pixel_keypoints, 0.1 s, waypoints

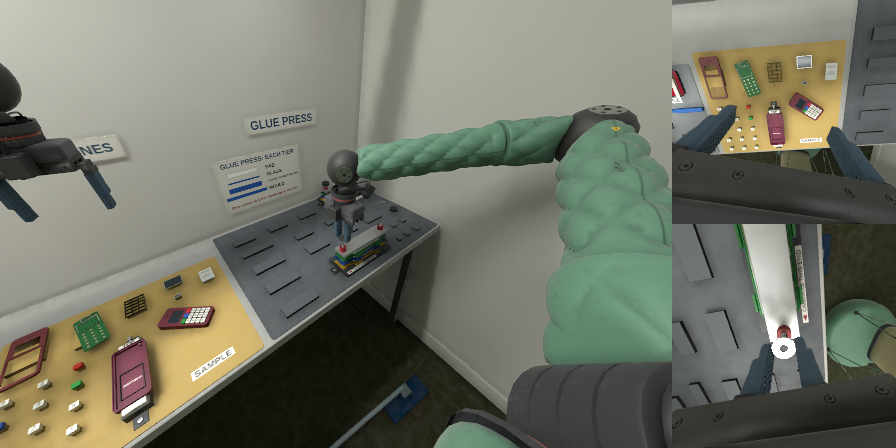R 21 33 667, 0 81 58, 69 42 -59, 27. L -511 -31 431, 0 81 58, 92 -22 31, 110. Base. Camera 551, 0 -81 -58

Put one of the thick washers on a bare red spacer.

R507476528502522520511530529 L184380501 B500500500
